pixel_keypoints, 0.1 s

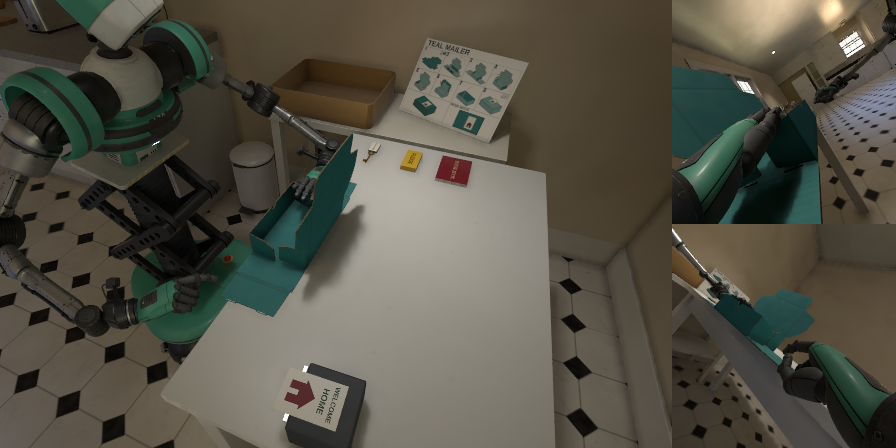R -327 184 871, 69 30 66, 63 -71 -33, 0, tips 32 78 95, 29 110 121, 5 41 64, -9 38 58, -22 38 55. L -92 -57 1098, -27 96 5, 13 -1 99, 28, tips 49 -105 75, 27 -144 97, 4 -153 101, -18 -145 98, -39 -123 85. Base. Camera 1476, 1 -72 -69

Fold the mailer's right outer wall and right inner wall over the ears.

R318604518365620515369612515t500500500i500501500m500500500r500500500l500500500 L480417504471474509467473500t501501501i500500500r500500500l499501501 B500500500
